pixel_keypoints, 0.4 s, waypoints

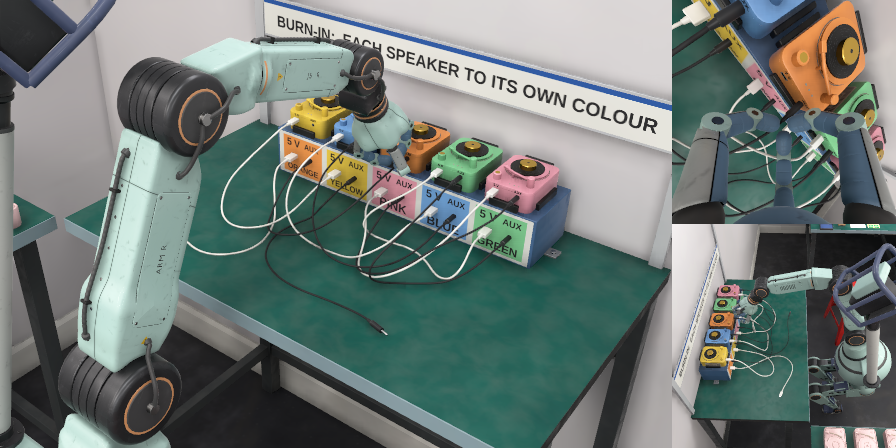R 106 -108 1447, 33 51 80, 94 -8 -33, 11, tips 0 -14 133, 12 7 132, -12 6 133. Base. Camera 828, 1 -84 -54

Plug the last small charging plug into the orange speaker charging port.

R511337480518403483540398484t500498500i503501501m496503500 B500500500
